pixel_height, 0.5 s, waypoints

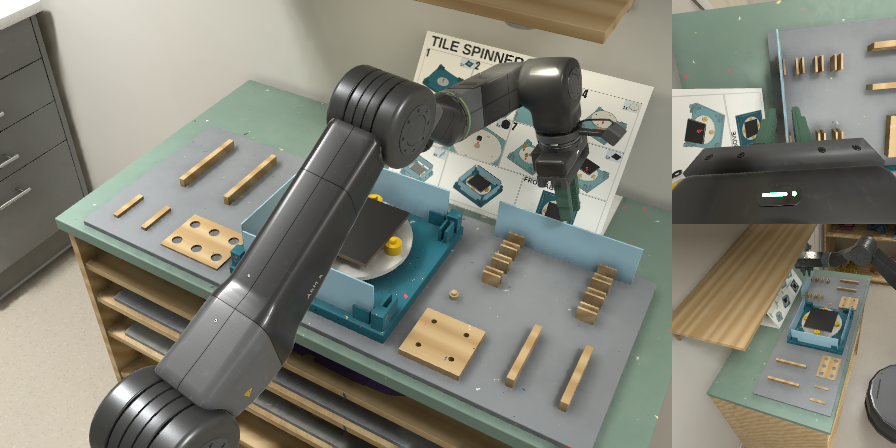R 375 764 931, 26 95 -16, -53 0 -85, 22. Base. Camera 888, -1 65 76, 100 1 0

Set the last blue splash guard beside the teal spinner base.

R564227082 B500500500
